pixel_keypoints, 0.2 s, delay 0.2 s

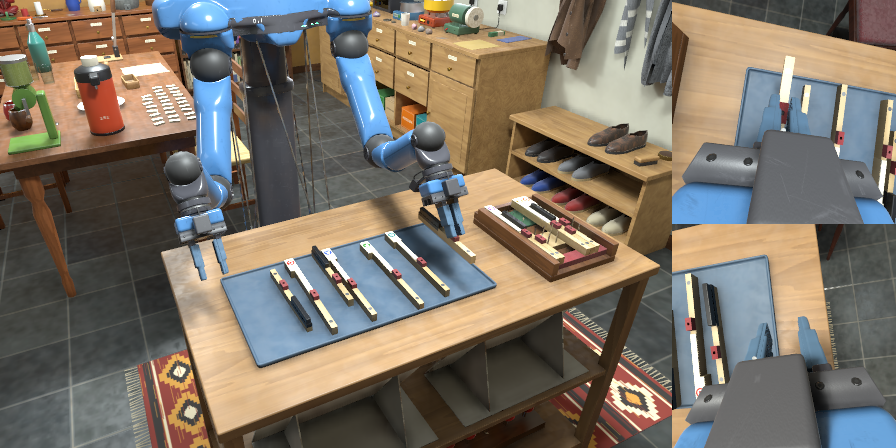R -254 99 1087, 29 95 -5, -90 25 -37, 34. L 271 17 1193, 26 96 -7, -91 23 -34, 12. Base. Camera 775, -2 -85 -52

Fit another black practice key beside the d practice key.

R362487500 L640424521650499523657496519 B500500500
